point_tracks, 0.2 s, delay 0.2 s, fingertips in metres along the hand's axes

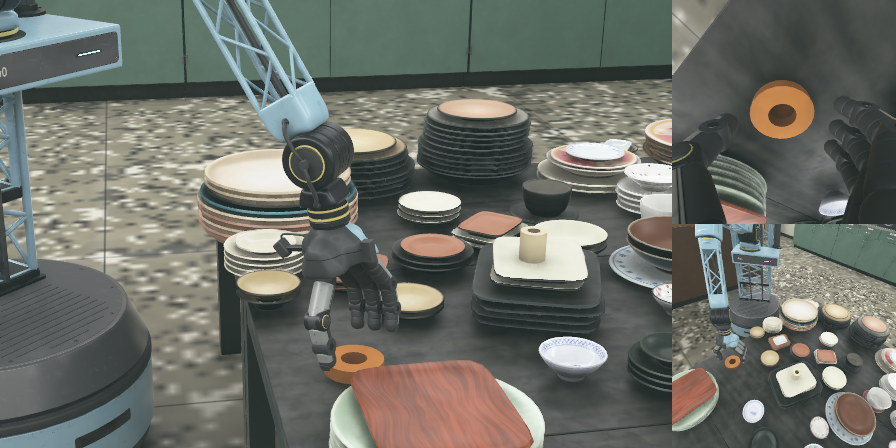R 22 164 1659, 17 94 29, 52 -34 78, 110, tips 0 -67 176, 30 65 178, 0 66 178, -30 65 178. Camera 779, 0 -94 -34
0: (336.2, 258.5, 1.624)
1: (326.6, 352.7, 1.609)
2: (371.7, 316.2, 1.710)
3 thumb: (0.000, -0.067, 0.176)
4 index: (0.030, 0.065, 0.178)
5 middle: (0.000, 0.066, 0.178)
6 ring: (-0.030, 0.065, 0.178)

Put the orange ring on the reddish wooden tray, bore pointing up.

0: (335.8, 265.9, 1.627)
1: (326.2, 360.1, 1.612)
2: (371.3, 323.2, 1.713)
3 thumb: (0.000, -0.068, 0.176)
4 index: (0.030, 0.066, 0.178)
5 middle: (0.000, 0.065, 0.178)
6 ring: (-0.030, 0.066, 0.178)
